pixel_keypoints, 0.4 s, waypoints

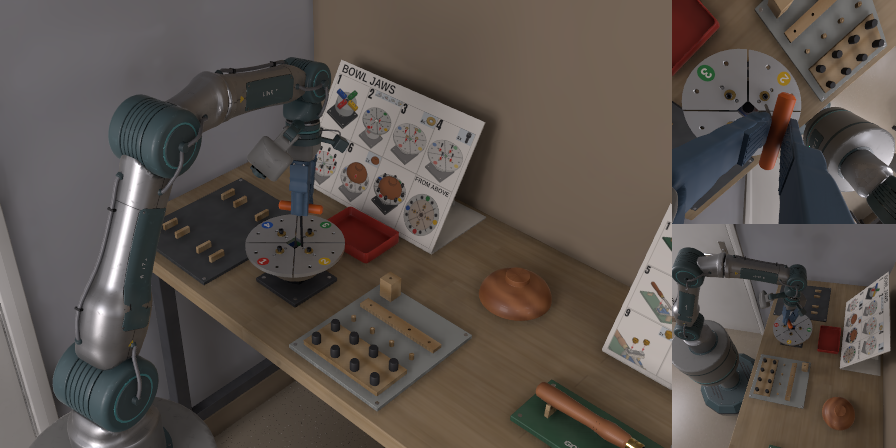R -68 -30 1745, -4 92 38, -21 37 -91, 16. Base. Camera 1202, -1 -81 -59

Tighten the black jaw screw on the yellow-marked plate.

R457385499464471496467476505 B500500500
